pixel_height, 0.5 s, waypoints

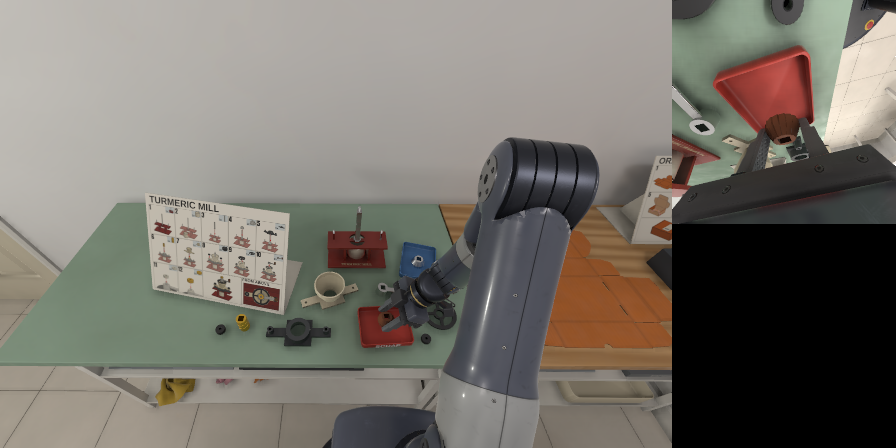R 131 718 358, -52 85 -3, 6 0 -100, 44. Base. Camera 781, 0 71 70, 100 0 0

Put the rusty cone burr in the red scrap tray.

R383323024500500500487 B500500500
